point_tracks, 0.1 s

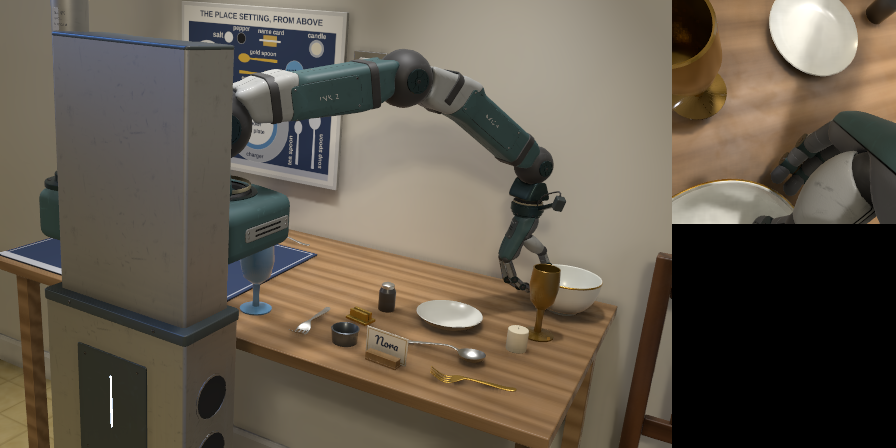R 408 113 1487, 55 79 26, -84 54 12, 31, tips 15 24 124, 21 70 125, 4 70 126. Base. Camera 583, 6 -95 -29
0: (506.2, 231.9, 1.456)
1: (545.8, 271.8, 1.484)
2: (524.0, 285.0, 1.491)
3: (0.015, 0.024, 0.124)
4: (0.021, 0.070, 0.125)
5: (0.004, 0.070, 0.126)
base: (0.000, 0.000, 0.000)

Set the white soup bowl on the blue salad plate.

0: (505.8, 234.6, 1.457)
1: (545.4, 274.3, 1.485)
2: (523.7, 287.6, 1.491)
